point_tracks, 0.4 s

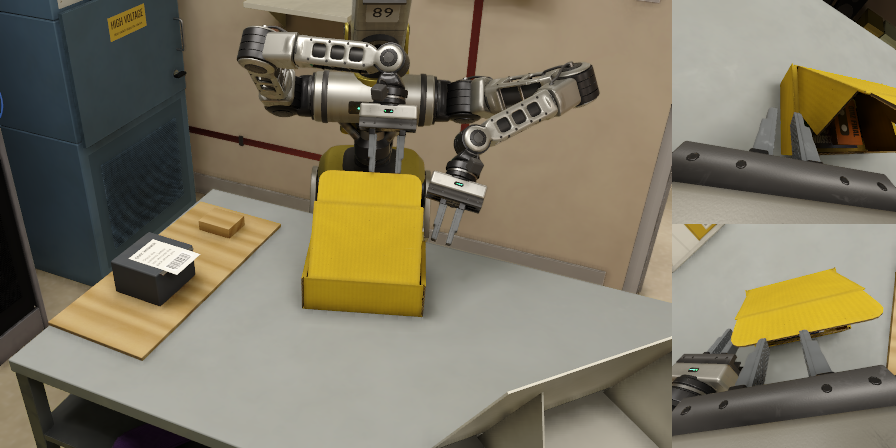R 96 -111 1487, -7 100 0, -99 -7 8, 40. L 210 26 1499, -32 92 -22, -95 -30 14, 19. Camera 933, 1 -84 -54
0: (388.2, 105.1, 1.487)
1: (399.3, 167.1, 1.485)
2: (368.9, 165.3, 1.490)
10: (458.7, 180.6, 1.525)
11: (431.9, 233.0, 1.502)
12: (450.9, 238.9, 1.497)

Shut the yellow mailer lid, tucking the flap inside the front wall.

0: (388.2, 105.4, 1.487)
1: (399.2, 167.5, 1.485)
2: (368.8, 165.6, 1.490)
10: (480.0, 196.2, 1.440)
11: (435.0, 242.0, 1.446)
12: (451.9, 253.8, 1.441)
